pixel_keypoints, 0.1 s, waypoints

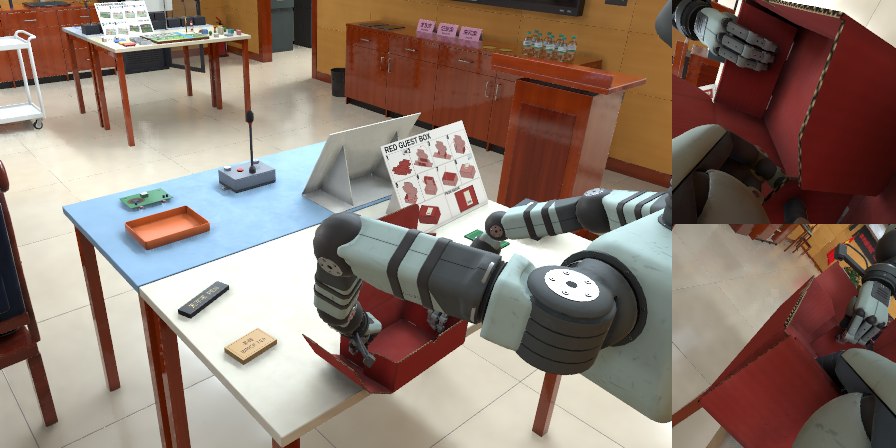R 260 236 1363, -17 93 31, -73 9 -68, 49, tips 13 10 104, 18 72 105, 3 71 106, -11 69 102. L 52 266 1254, -22 72 66, -69 36 -62, 0, tips 15 -29 91, 16 -41 91, 5 -38 51, -8 -36 47. Base. Camera 1629, 2 -89 -45

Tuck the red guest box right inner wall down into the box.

R622580501618645500602654503t500505500i500500500m500500499r501501500 L537632502519689500527680503t505483492i505516482m500500502r500501501 B500500500
